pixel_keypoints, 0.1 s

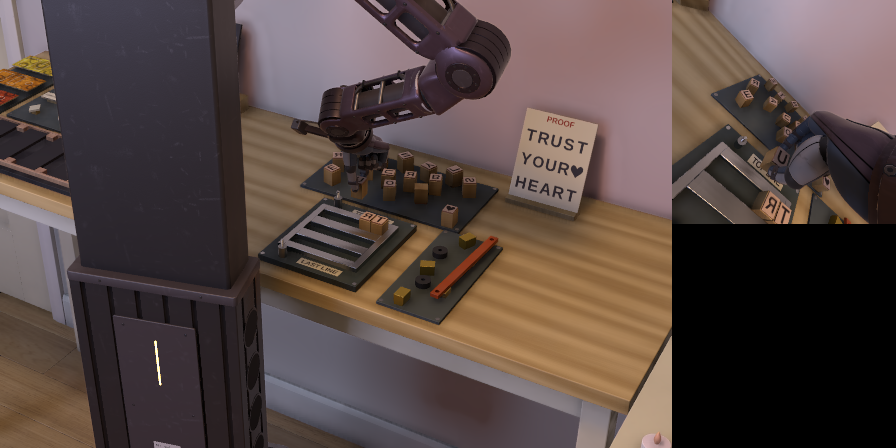R 40 -73 1904, 0 85 53, 45 -48 75, 10, tips 12 23 104, 13 54 105, 6 37 54, -8 34 49, -18 33 44. Base. Camera 1858, -1 -85 -53

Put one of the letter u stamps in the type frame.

R519358490515456492521449488t502515495i502486495m500501500r500501499l500501499 B500500500
